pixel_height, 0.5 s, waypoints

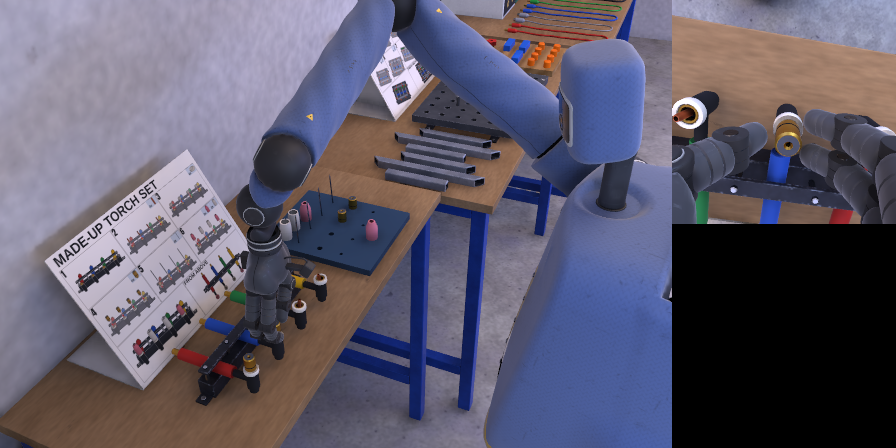R -158 911 974, 0 100 0, -35 0 -94, 27, tips 0 -25 176, 15 25 178, -15 24 178. Base. Camera 998, -3 58 81, 100 5 0

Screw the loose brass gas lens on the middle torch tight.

R273321088500395500500t500500500i500500500m500500500
